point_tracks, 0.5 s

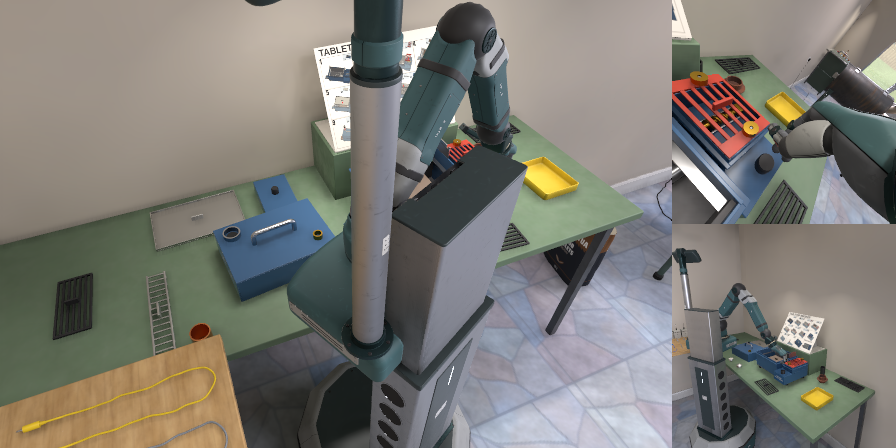R 453 -157 1285, -6 62 79, 84 -40 38, 0, tips 44 63 109, 21 47 122, 5 41 112. Base. Camera 960, -3 -72 -69
0: (507.0, 136.8, 1.191)
1: (489.3, 169.9, 1.281)
2: (494.2, 167.5, 1.289)
3: (0.044, 0.063, 0.109)
4: (0.021, 0.047, 0.122)
5: (0.005, 0.041, 0.112)
base: (0.000, 0.000, 0.000)

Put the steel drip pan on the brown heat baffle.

0: (480.1, 127.1, 1.165)
1: (458.5, 159.8, 1.255)
2: (463.7, 158.1, 1.264)
3: (0.046, 0.063, 0.108)
